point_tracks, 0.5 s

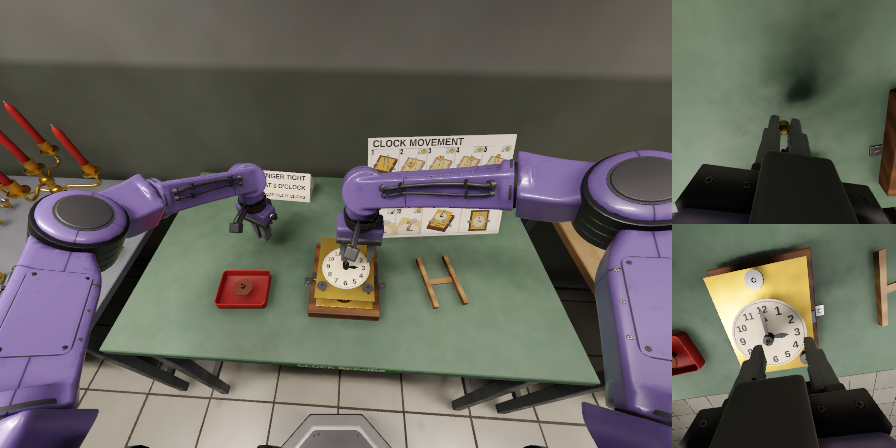R 49 72 653, 0 64 77, 100 5 -4, 50. L -212 30 810, 0 64 77, 88 37 -30, 14. Base. Head 0 50. Camera 696, 0 -64 -77
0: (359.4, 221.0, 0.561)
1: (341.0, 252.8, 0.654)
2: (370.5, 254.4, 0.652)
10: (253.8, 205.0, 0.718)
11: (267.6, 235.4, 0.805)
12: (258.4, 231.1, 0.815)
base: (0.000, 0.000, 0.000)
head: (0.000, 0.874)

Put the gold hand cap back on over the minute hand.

0: (426.0, 224.1, 0.557)
1: (398.0, 255.8, 0.650)
2: (427.9, 257.5, 0.647)
10: (291.1, 208.5, 0.639)
11: (299.8, 240.9, 0.728)
12: (293.5, 238.1, 0.734)
